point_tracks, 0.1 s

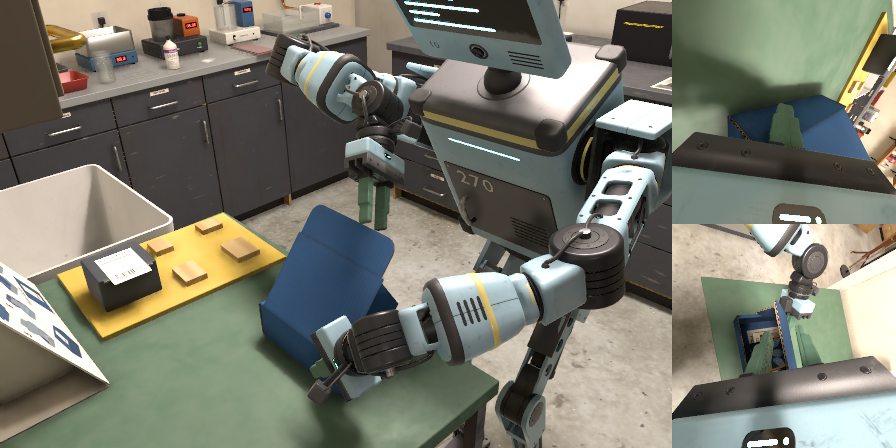R 61 -8 964, -6 95 -31, -62 -28 -73, 33. L -27 236 961, -43 38 82, -49 -86 15, 0. Base. Camera 1562, -5 -87 -48
0: (375.0, 151.2, 1.002)
1: (381.4, 222.7, 0.984)
2: (362.9, 213.6, 0.945)
10: (351.7, 353.7, 0.862)
11: (315.4, 363.0, 0.962)
12: (321.4, 374.0, 0.959)
base: (0.000, 0.000, 0.000)

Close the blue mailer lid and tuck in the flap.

0: (375.4, 162.1, 0.998)
1: (379.8, 233.2, 0.975)
2: (365.2, 226.1, 0.945)
10: (351.7, 353.8, 0.862)
11: (315.5, 363.0, 0.962)
12: (321.5, 374.1, 0.959)
